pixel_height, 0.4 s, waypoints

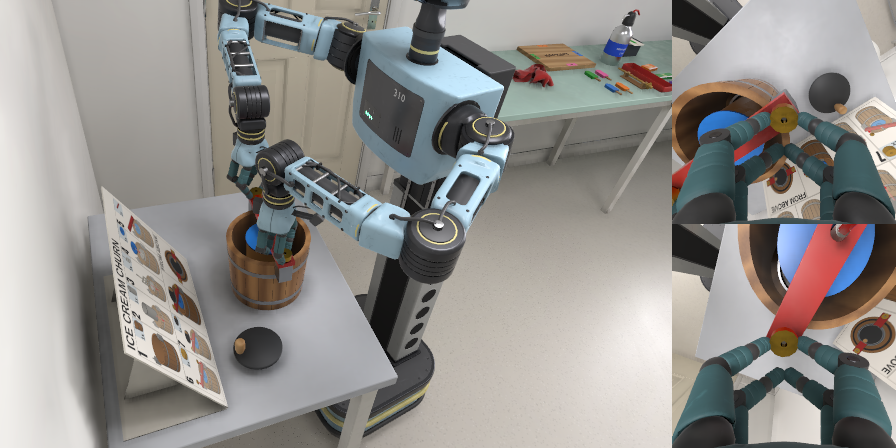R -114 745 945, 0 100 0, -65 0 -76, 24, tips 18 -20 130, 19 20 131, -19 7 127, -19 -6 127. L -36 745 742, 0 100 0, -25 0 -97, 24, tips 19 20 131, 19 -20 131, -19 -7 127, -19 7 127. Base. Camera 952, 8 66 75, 99 -12 0

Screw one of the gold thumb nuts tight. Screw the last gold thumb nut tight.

R251185208501512499483t500535480i500451461m500464470r500535469 L276248208500516500484t500470484i500542472m500528480r500472480 B500500500
